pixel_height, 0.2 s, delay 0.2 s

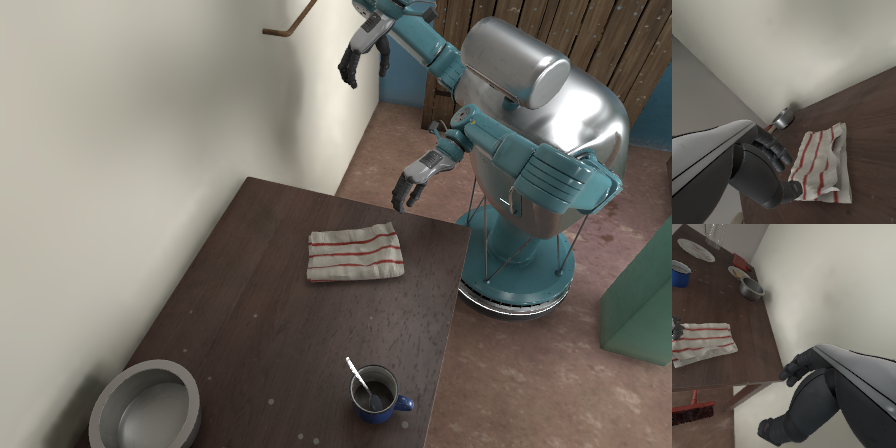R 39 607 904, 0 100 0, -90 0 -43, 60, tips 15 9 124, 21 84 126, 4 84 125. L 114 789 676, -31 92 -26, 71 40 58, 25, tips 15 -27 124, 21 -67 125, 4 -67 125. Camera 903, -4 78 62, 100 5 0

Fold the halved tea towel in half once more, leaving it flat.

R366076296500500500499t500500500i500500500m500499500 L419215145513513481535t500518500i500483500m500483500
